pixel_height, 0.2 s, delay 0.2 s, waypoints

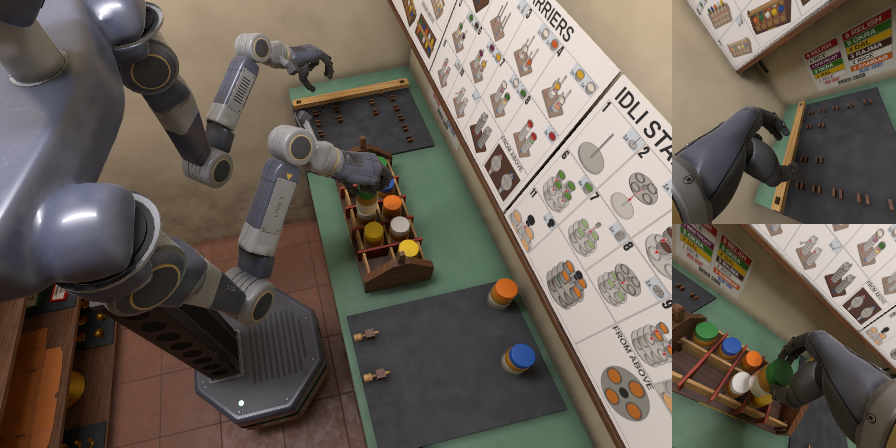R 22 721 539, 14 99 2, 97 -14 20, 40, tips 16 20 124, 24 75 125, 6 75 125, -10 43 56, -22 42 51. L -93 753 945, 25 96 10, -72 25 -65, 45, tips 15 -17 124, 24 -77 125, 6 -77 125, -10 -41 66, -22 -39 59. Base. Camera 944, -5 85 52, 100 6 0

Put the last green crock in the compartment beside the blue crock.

R360164202501499500485t501512498i499494499m500493498r500500500l500500500 L319080191500500500501t500500500i500500500m500500500r500500500l500500500 B500500500
